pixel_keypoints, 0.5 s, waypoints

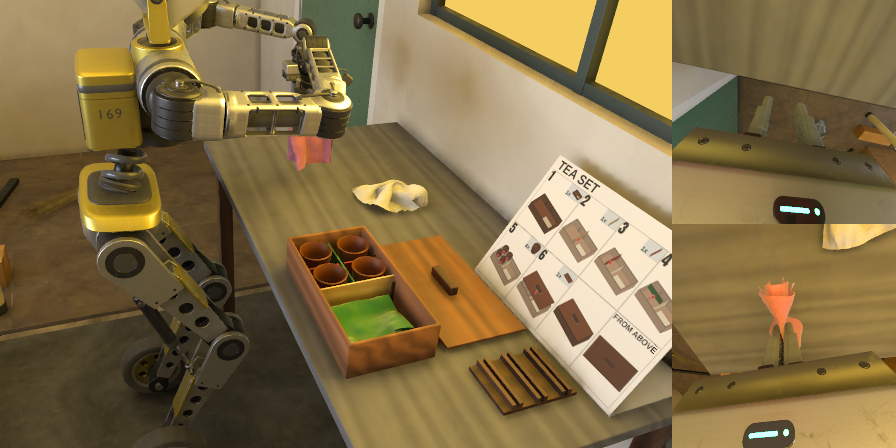R -63 -238 1600, -7 84 54, 44 51 -74, 3. L -103 -367 1883, -7 85 53, -93 13 -33, 32. Base. Camera 803, 7 -84 -53

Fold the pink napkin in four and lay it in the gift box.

R485296438480365439483369443 L466257500457317500473315500 B500500500
